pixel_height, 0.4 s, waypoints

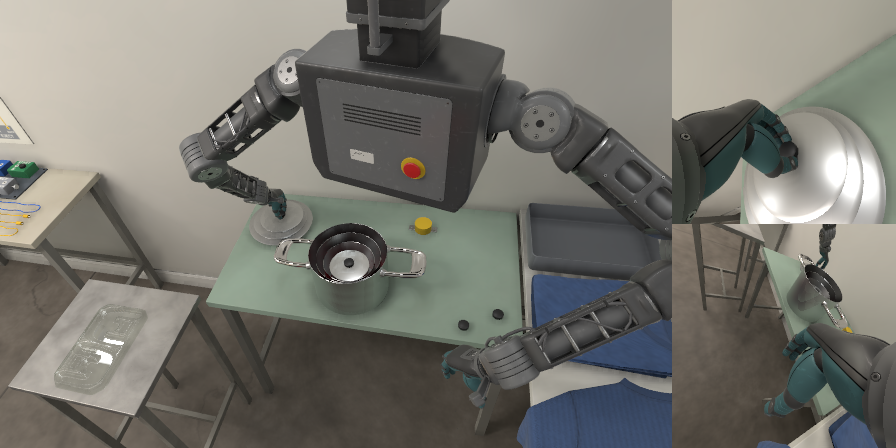R 174 957 418, 10 99 -14, -55 17 82, 79, tips 15 0 124, 21 93 125, 4 94 126, -12 94 122. L -333 1116 1183, 1 100 -1, -18 0 -98, 23, tips 19 -27 124, 24 -66 125, 6 -64 125, -10 -42 56. Base. Camera 1171, -8 71 70, 99 11 0

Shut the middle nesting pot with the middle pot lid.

R463386213500500500499t500500500i500500500m500500500r500500500 L279212053501611499485t496473490i498515495m499512495r500499500
